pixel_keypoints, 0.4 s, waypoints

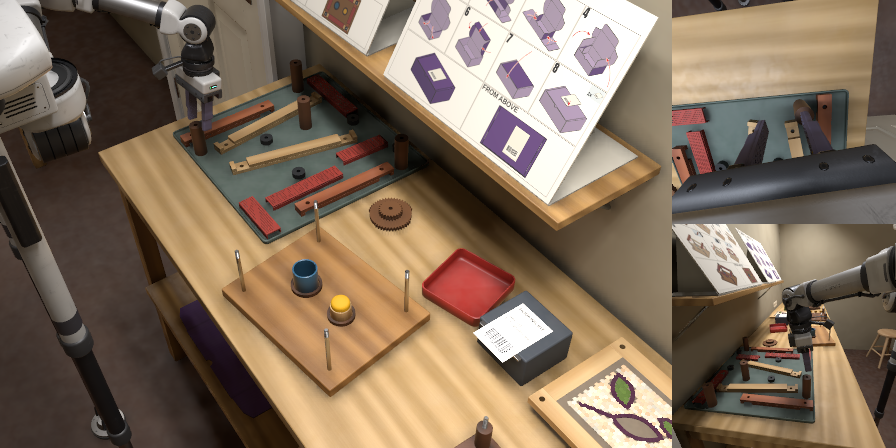R -301 -231 1810, -8 78 62, -65 -51 56, 46. Base. Camera 2018, -4 -71 -70

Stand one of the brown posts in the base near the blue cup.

R357268515367349515350330514 B499500500
